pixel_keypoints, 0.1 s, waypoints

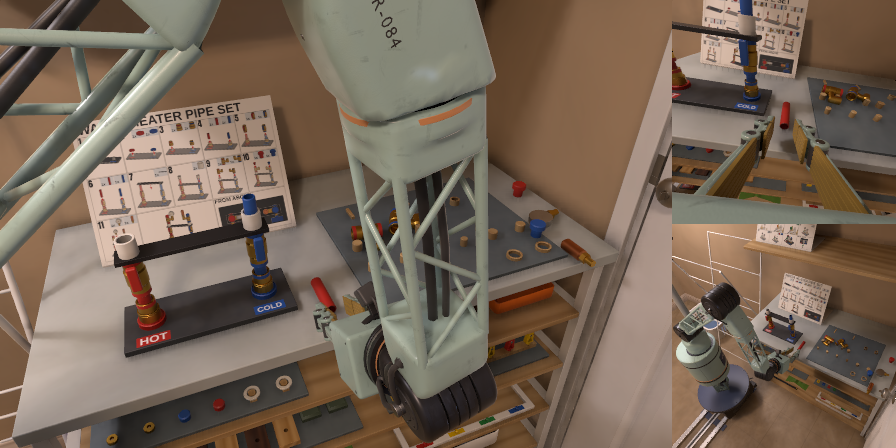R 3 146 818, -30 -6 95, 93 -23 28, 37. Base. Camera 623, -4 -83 -55

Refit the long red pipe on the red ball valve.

R524652513484632511515618511 B500500500
